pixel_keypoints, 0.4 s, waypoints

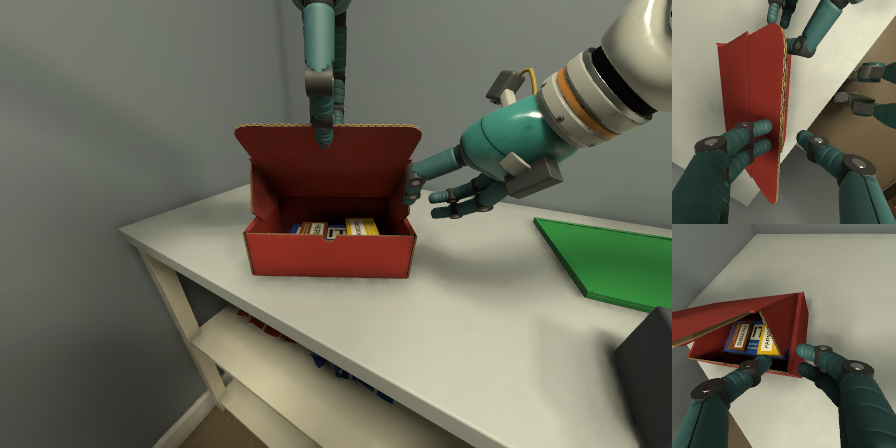R 119 -32 296, -34 33 88, 94 18 29, 27, tips 0 -22 146, 12 21 147, -12 22 146. L -11 -104 235, 0 81 59, -2 59 -81, 27, tips 0 22 146, 12 -21 147, -12 -21 146. Base. Head 0 28. Camera 1064, 0 -88 -47

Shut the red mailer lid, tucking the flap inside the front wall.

R758367486621455492646466487t500499500i500500500m500500500 L483114500t500501500i500500500m500500500 E500500
